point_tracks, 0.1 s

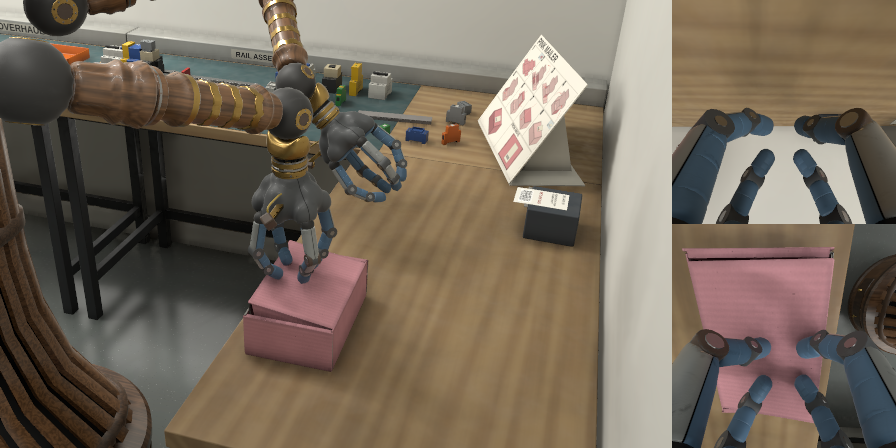R -73 72 1384, 2 88 48, -48 -41 77, 46, tips 0 -34 179, 33 0 178, 0 32 178, -34 0 178. L 110 -83 1633, 68 72 15, -26 4 96, 40, tips 0 30 179, 30 0 178, 0 -30 179, -30 0 179. Base. Camera 1707, 2 -87 -49
0: (290.6, 203.2, 1.327)
1: (301.9, 272.5, 1.358)
2: (285.3, 255.5, 1.410)
3: (0.000, -0.034, 0.179)
4: (0.033, 0.000, 0.178)
5: (0.000, 0.032, 0.178)
6: (-0.034, 0.000, 0.178)
10: (348.8, 141.0, 1.614)
11: (383.2, 184.6, 1.662)
12: (392.7, 181.9, 1.604)
13: (0.000, 0.030, 0.179)
14: (0.030, 0.000, 0.178)
15: (0.000, -0.030, 0.179)
16: (-0.030, 0.000, 0.179)
base: (0.000, 0.000, 0.000)

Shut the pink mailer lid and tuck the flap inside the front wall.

0: (292.0, 213.2, 1.334)
1: (301.4, 282.5, 1.366)
2: (283.5, 262.9, 1.420)
3: (0.000, -0.035, 0.179)
4: (0.036, 0.000, 0.179)
5: (0.001, 0.037, 0.180)
6: (-0.035, 0.000, 0.179)
10: (370.9, 139.1, 1.638)
11: (404.9, 181.9, 1.684)
12: (414.8, 178.9, 1.626)
